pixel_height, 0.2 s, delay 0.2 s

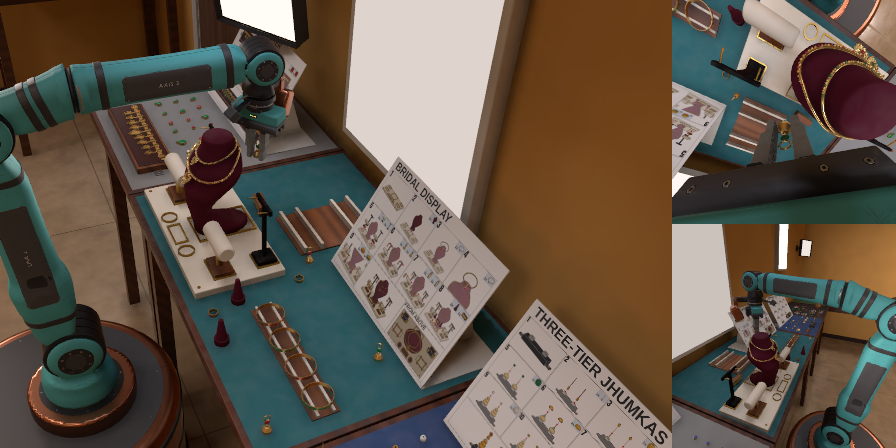R -125 869 1397, -4 100 3, -92 -5 39, 19. Camera 1125, 4 60 80, 100 -6 0

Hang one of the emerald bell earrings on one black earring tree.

R237192206501565503481
